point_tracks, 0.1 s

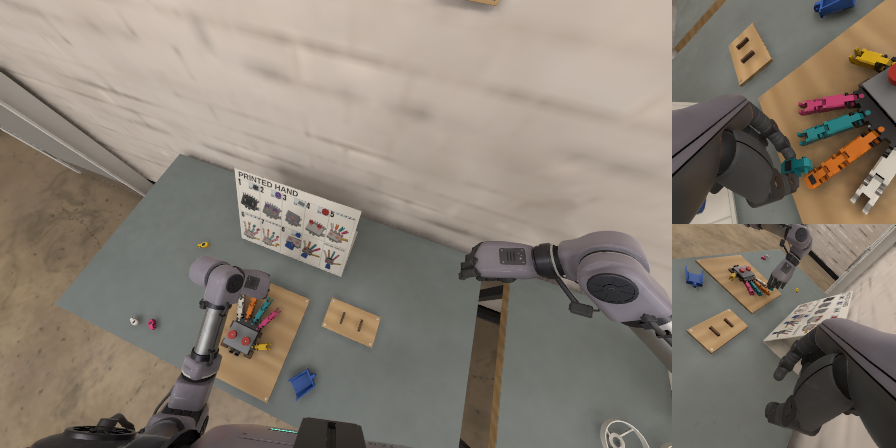R 328 125 539, 0 39 92, -98 -18 8, 13, tips 15 27 124, 22 66 125, 5 44 74, -11 40 66, -27 38 59. L -260 219 746, -22 26 94, -93 -34 -13, 4, tips 14 -33 124, 22 -60 125, 5 -45 64, -12 -42 57, -28 -40 51. Base. Camera 843, 0 -39 -92
0: (506.6, 263.5, 0.429)
1: (478.5, 276.2, 0.538)
2: (464.4, 273.4, 0.540)
3: (0.015, 0.027, 0.124)
4: (0.022, 0.066, 0.125)
5: (0.005, 0.044, 0.074)
6: (-0.011, 0.040, 0.066)
7: (-0.027, 0.038, 0.059)
10: (252.4, 289.4, 0.633)
11: (253.3, 287.6, 0.744)
12: (260.3, 289.7, 0.748)
13: (0.014, -0.033, 0.124)
14: (0.022, -0.060, 0.125)
15: (0.005, -0.045, 0.064)
16: (-0.012, -0.042, 0.057)
17: (-0.028, -0.040, 0.051)
base: (0.000, 0.000, 0.000)

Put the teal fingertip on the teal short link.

0: (506.7, 263.5, 0.429)
1: (478.6, 276.1, 0.538)
2: (464.3, 273.3, 0.540)
7: (-0.027, 0.037, 0.059)
10: (267.2, 295.3, 0.639)
11: (264.9, 292.1, 0.749)
12: (270.7, 293.9, 0.753)
13: (0.017, -0.046, 0.120)
14: (0.021, -0.048, 0.121)
15: (0.005, -0.045, 0.063)
16: (-0.012, -0.042, 0.056)
17: (-0.027, -0.040, 0.051)
